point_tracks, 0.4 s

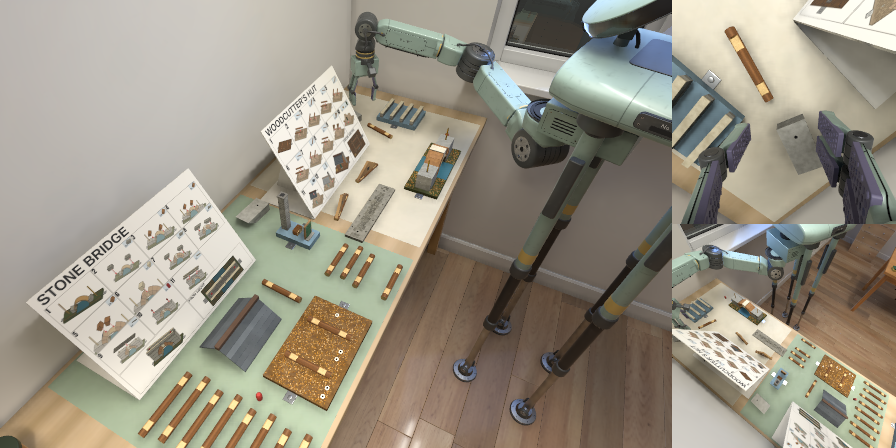R 97 -455 1497, 0 69 72, -96 21 -19, 66. Base. Camera 887, 0 -69 -72
0: (363.6, 63.8, 1.411)
1: (373.3, 94.4, 1.505)
2: (350.7, 97.9, 1.489)
base: (0.000, 0.000, 0.000)

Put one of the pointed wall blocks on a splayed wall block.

0: (354.6, 66.9, 1.454)
1: (362.7, 94.8, 1.558)
2: (344.0, 101.5, 1.524)
